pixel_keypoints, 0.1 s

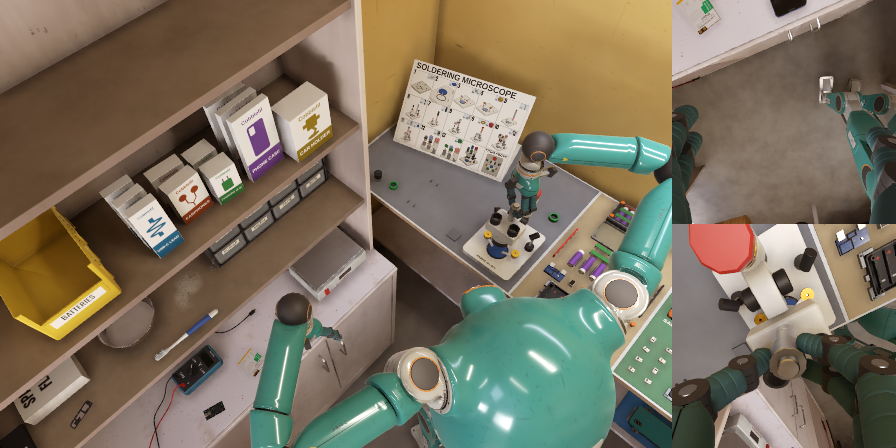R 496 -49 1317, 8 57 82, 32 76 -57, 17, tips 0 -17 145, 12 17 146, -12 18 146. L -65 305 1181, 9 54 83, 94 -33 11, 126, tips 0 75 145, 12 -74 147, -12 -74 147. Base. Camera 1350, -9 -54 -84

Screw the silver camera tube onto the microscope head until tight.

R689430501678468498678478505t500523489i500481493m500480492 L466656500 B500500500
